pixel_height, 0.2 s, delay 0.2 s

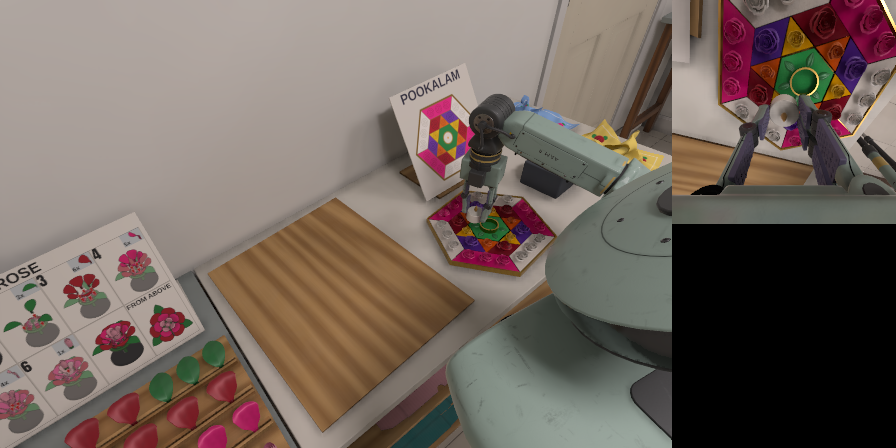R 260 672 725, 0 100 0, 82 0 -57, 35. Base. Camera 761, -8 68 72, 99 12 0

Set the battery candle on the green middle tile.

R491208077500499500465
